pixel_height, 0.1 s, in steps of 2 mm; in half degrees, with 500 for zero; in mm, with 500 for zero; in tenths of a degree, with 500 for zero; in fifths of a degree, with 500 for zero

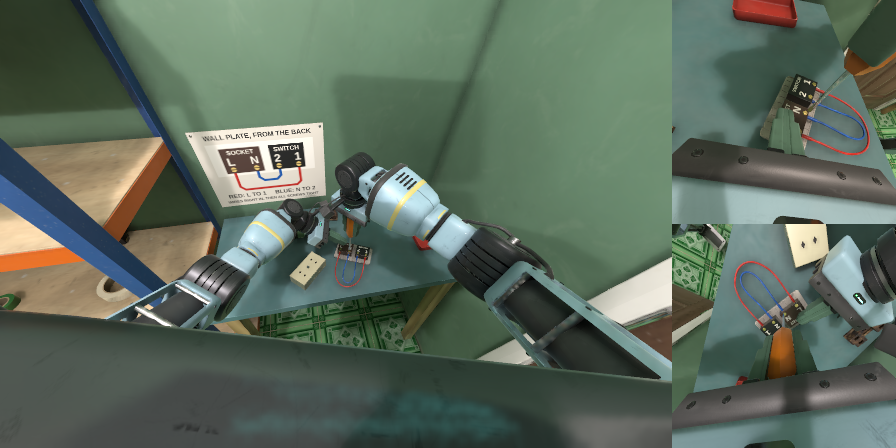R 45 496 440, 1 100 6, -78 -3 63, 23. L 23 600 479, 80 60 -3, -4 0 -100, 0. Base. Head 6 47. Camera 1444, 0 73 68, 100 0 0

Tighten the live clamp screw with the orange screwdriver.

R351229471500505500477 L341241419499500501500 B500500500
